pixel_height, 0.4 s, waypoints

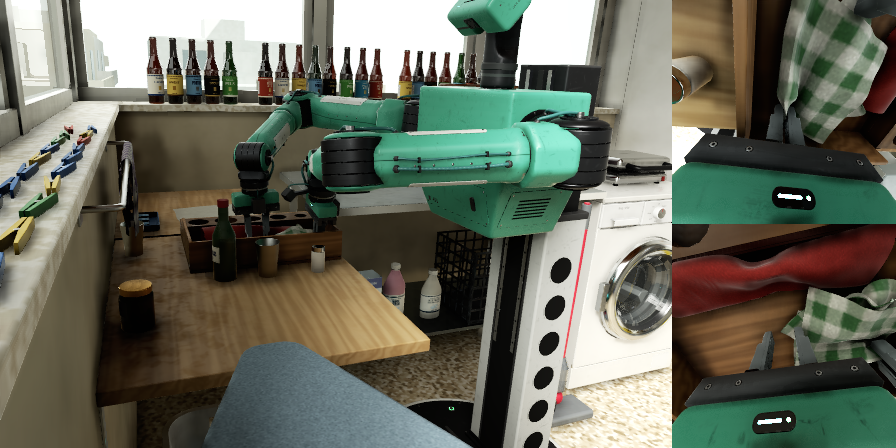R -185 412 1256, 5 100 2, 94 -5 34, 30. L -32 419 1253, -5 99 13, -34 -14 93, 4. Camera 450, 1 28 96, 100 -3 0

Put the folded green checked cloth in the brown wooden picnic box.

R257243022 L317242030500500500499
